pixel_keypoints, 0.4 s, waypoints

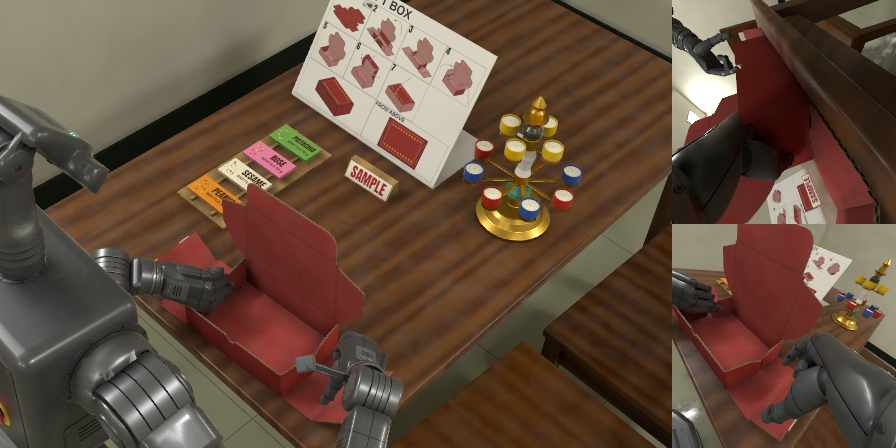R -4 240 1671, -35 45 82, 24 -80 54, 49, tips 15 -2 125, 15 79 126, 6 43 74, -10 40 66, -22 39 60. L -200 107 1865, 57 -21 79, -77 -48 43, 0, tips 16 -41 123, 17 -53 125, 6 -45 63, -10 -43 56, -22 -42 51. Base. Camera 1468, 5 -69 -72

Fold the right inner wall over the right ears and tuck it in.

R584758492530795490541750485t500513500i500500500m500500500r500500501l501500500 L343619503384585503394595502t506470484i507531481m500500500r500500500l500500500 B500500500
